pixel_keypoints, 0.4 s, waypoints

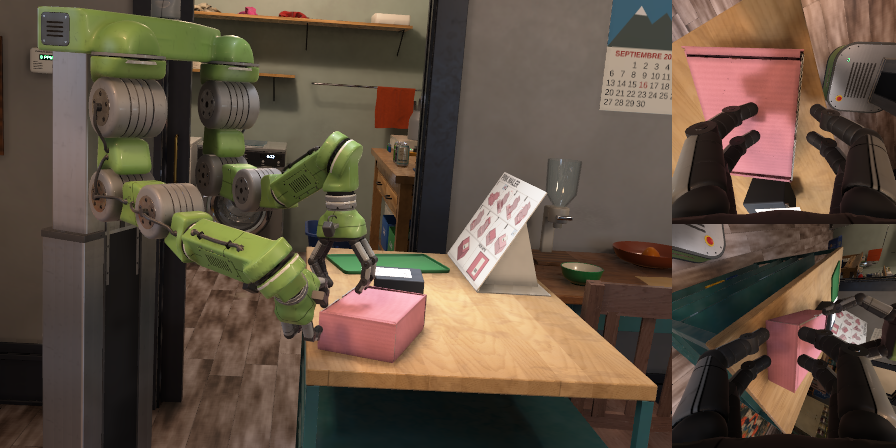R -45 162 1421, 19 38 90, 20 -92 35, 31, tips 18 -23 147, 18 24 147, -18 24 146, -18 -24 146. L 15 118 1559, 3 99 15, -94 -2 34, 58, tips 18 36 147, 18 -37 147, -18 -37 147, -18 36 146. Base. Camera 1364, 6 -98 -18

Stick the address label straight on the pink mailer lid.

R489527524494607502501581509t500503499i500496499m500496499r500504500 L487483553487571547519559551t500500500i500501500m500500500r500500500 B500500500
